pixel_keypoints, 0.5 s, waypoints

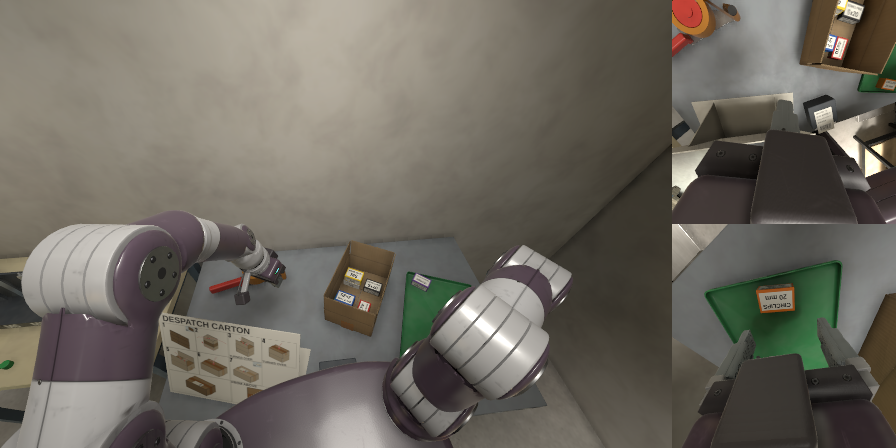R 340 390 770, 1 67 75, -96 -20 18, 90. L -164 159 693, 18 54 82, 92 21 -34, 0. Base. Camera 961, 0 -69 -73

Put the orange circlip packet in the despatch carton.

R619687555624714543589694551 L422557502444585499436581503 B500500500
